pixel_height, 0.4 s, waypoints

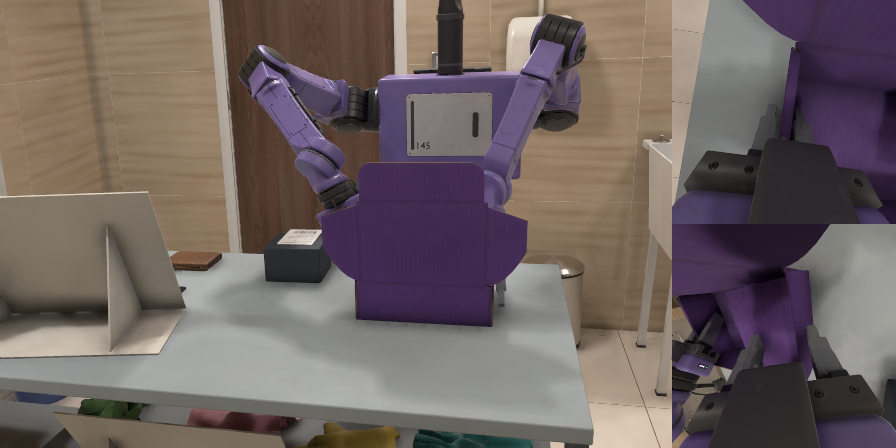R 45 409 1216, 40 89 -22, -87 45 20, 58. L 260 466 1152, -7 83 -55, -96 9 25, 21. Base. Camera 493, -1 26 96, 100 4 0

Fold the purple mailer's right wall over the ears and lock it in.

R374271068487507526508 L491304016497499500500 B500500500
